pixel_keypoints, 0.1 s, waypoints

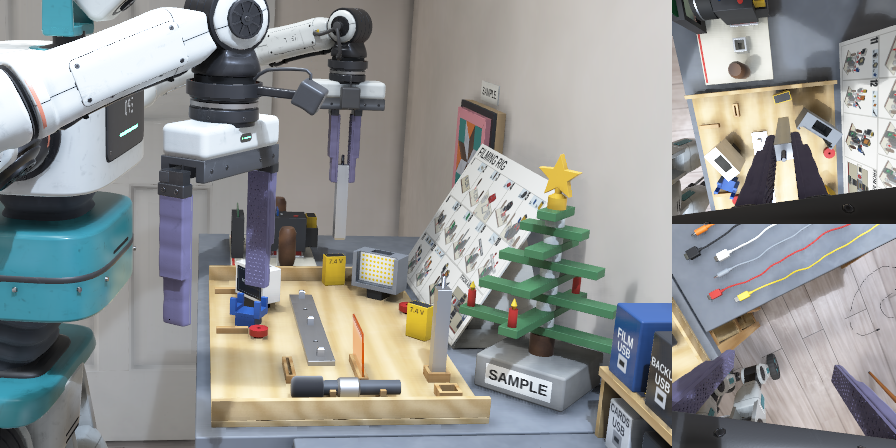R -111 65 909, -5 97 24, -44 19 -88, 128. L 11 -87 1677, -5 97 23, 98 1 19, 19. Base. Camera 535, 5 -97 -24

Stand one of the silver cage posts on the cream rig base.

R387416501424572501339630501 L486313543490409542475409543 B500500500
